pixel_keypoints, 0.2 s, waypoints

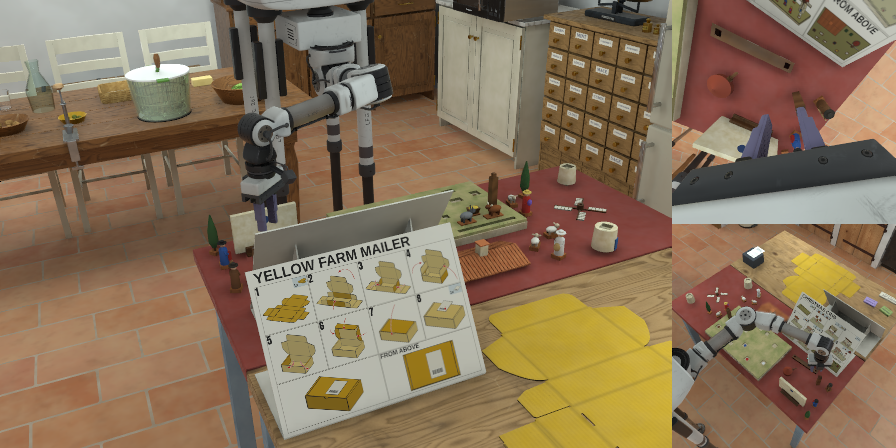R -158 -4 1548, 6 89 46, -44 43 -79, 36. Base. Camera 847, -5 -89 -46

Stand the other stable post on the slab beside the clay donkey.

R415438496426502496414518496 B500500500
